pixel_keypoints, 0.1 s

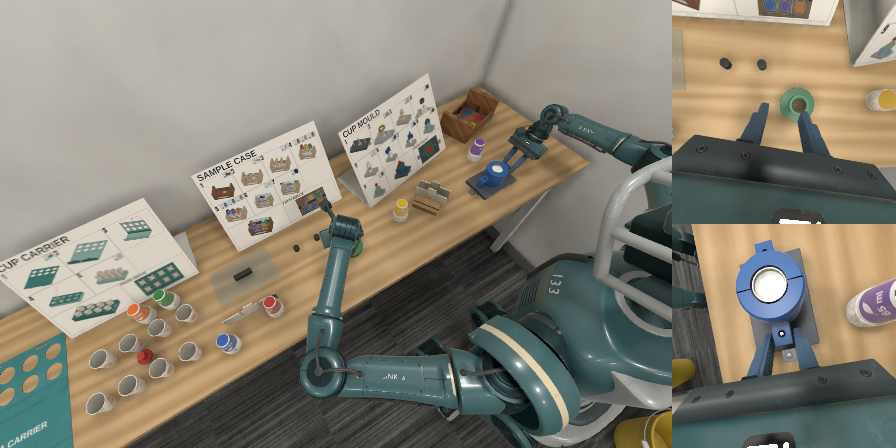R 622 -207 1103, -34 67 66, -49 -73 48, 28. L 9 40 911, -5 13 99, 95 -30 9, 42. Base. Camera 936, -8 -51 -85

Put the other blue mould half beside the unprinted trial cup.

R694371500675422498663406503 L505512500 B500500500
